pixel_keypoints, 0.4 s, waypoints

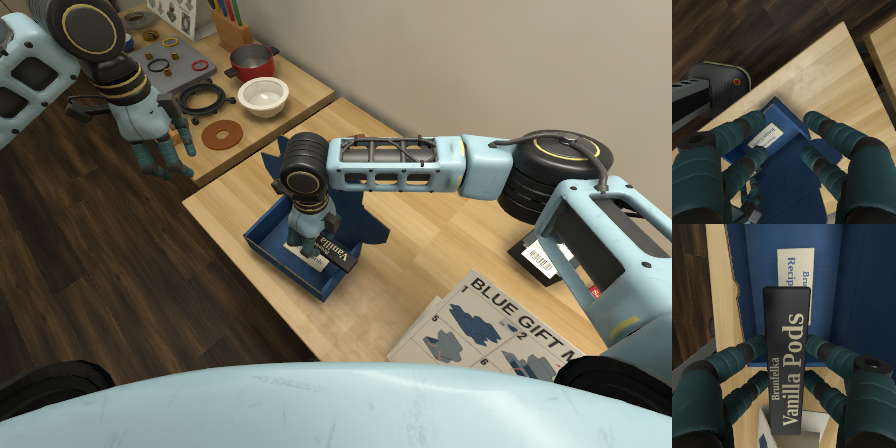R -42 32 590, 0 53 85, 61 -67 42, 27, tips 19 -20 130, 19 24 131, -19 23 131, -19 -20 130. L -274 -109 494, 0 49 87, -15 -86 49, 32, tips 18 24 131, 19 -24 131, -19 -23 132, -19 24 132. Base. Head 0 60. Camera 694, 0 -49 -87

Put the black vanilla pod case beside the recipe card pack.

R456459613456513601466498589t499525488i500458476m500458475r500538477 L300315501344391498340420503i500500500m500500500r500500500 B500500500
